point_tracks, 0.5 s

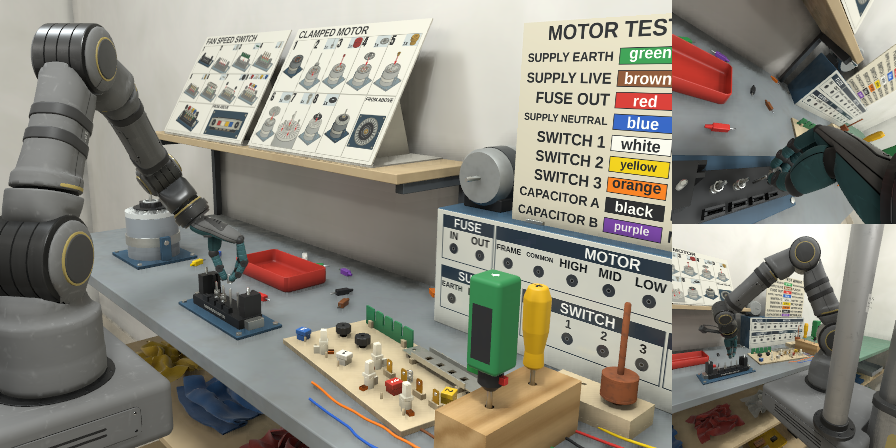R -194 91 1170, 4 97 22, 99 -2 -11, 4, tips 13 31 105, 20 47 105, 6 47 105. Base. Camera 442, 0 -97 -23
0: (222.5, 208.4, 1.143)
1: (221.4, 273.5, 1.171)
2: (234.1, 273.4, 1.168)
3: (0.013, 0.031, 0.105)
4: (0.020, 0.047, 0.105)
5: (0.006, 0.047, 0.105)
base: (0.000, 0.000, 0.000)

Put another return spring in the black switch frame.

0: (223.1, 218.3, 1.146)
1: (223.0, 282.7, 1.175)
2: (233.8, 282.7, 1.173)
3: (0.014, 0.035, 0.103)
4: (0.020, 0.045, 0.105)
5: (0.006, 0.045, 0.104)
